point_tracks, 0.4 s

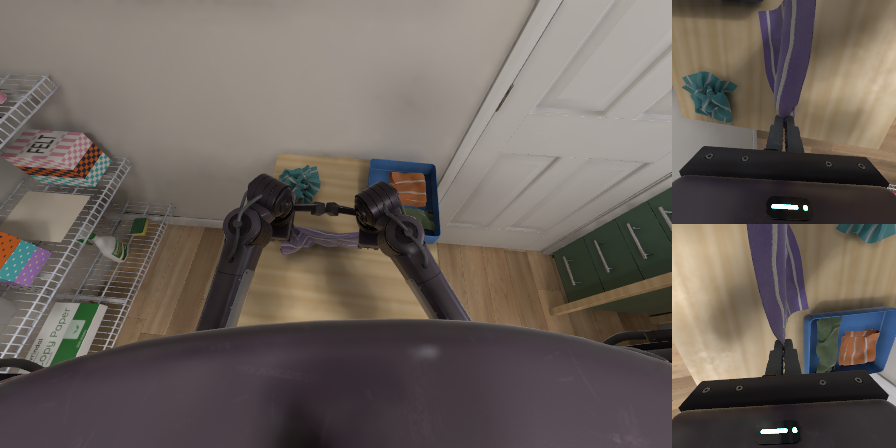R 78 30 696, 1 33 95, 10 -94 32, 2. L -121 14 703, 2 33 95, -10 94 -32, 4. Base. Camera 1589, 0 -49 -87
0: (370.3, 218.8, 0.582)
1: (364.9, 238.6, 0.692)
2: (365.4, 230.5, 0.699)
10: (279.1, 211.6, 0.590)
11: (288.1, 232.6, 0.700)
12: (289.6, 224.1, 0.707)
base: (0.000, 0.000, 0.000)

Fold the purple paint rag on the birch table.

0: (372.9, 227.3, 0.548)
1: (367.1, 242.8, 0.661)
2: (367.6, 234.9, 0.666)
10: (274.0, 219.2, 0.556)
11: (284.9, 236.7, 0.669)
12: (286.3, 227.1, 0.676)
